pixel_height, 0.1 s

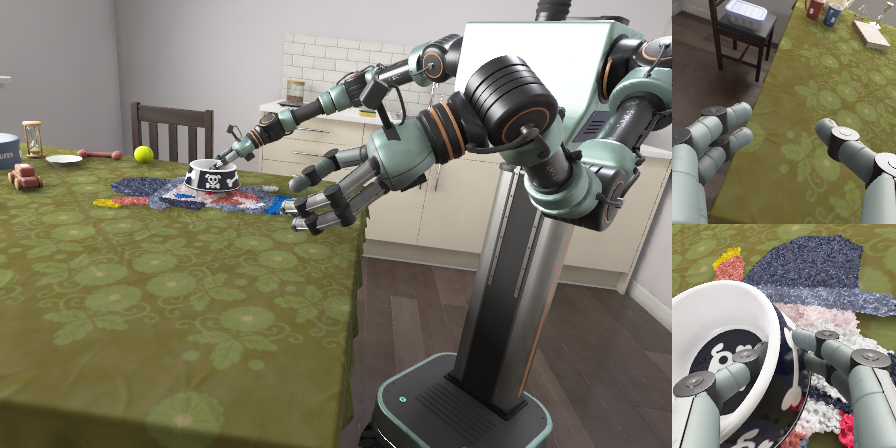R -358 341 1351, -73 58 -37, -33 17 93, 17, tips 0 -16 145, 12 14 146, -12 24 146. L -23 138 454, -85 52 3, -8 -19 98, 52, tips 0 35 145, 12 -34 146, -12 -34 146. Camera 417, 4 34 94, 99 -10 0

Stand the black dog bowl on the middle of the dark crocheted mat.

R212169070499500499485t500521489i500484493m500483494 L301197279500500500501t500500500i500500500m500500500
